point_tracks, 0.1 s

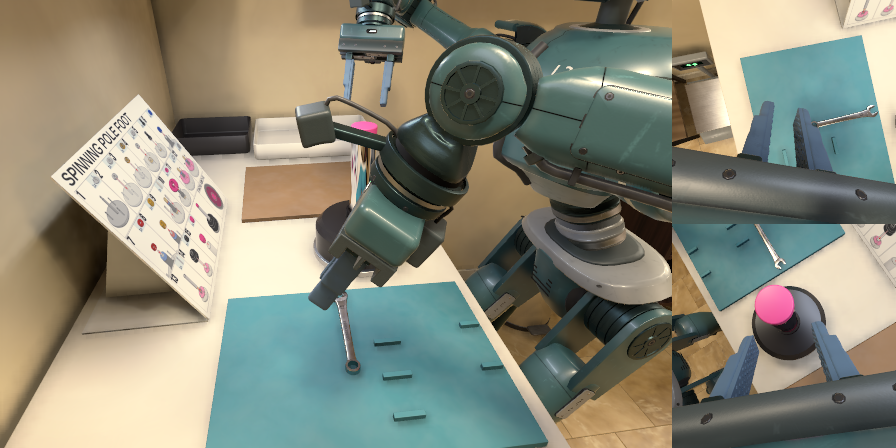R 53 -225 727, -12 99 2, -98 -12 16, 54. L -6 55 377, -48 67 57, 30 -48 82, 21. Base. Camera 477, 0 -86 -52
0: (372.7, 28.9, 0.724)
1: (385.3, 98.1, 0.721)
2: (344.2, 95.3, 0.733)
10: (403.6, 189.8, 0.309)
11: (335.3, 270.1, 0.394)
12: (321.3, 297.0, 0.360)
base: (0.000, 0.000, 0.000)

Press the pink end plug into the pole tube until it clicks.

0: (371.4, 19.1, 0.757)
1: (383.5, 85.3, 0.754)
2: (344.2, 82.8, 0.766)
10: (403.7, 189.7, 0.309)
11: (335.3, 270.1, 0.394)
12: (321.4, 297.0, 0.360)
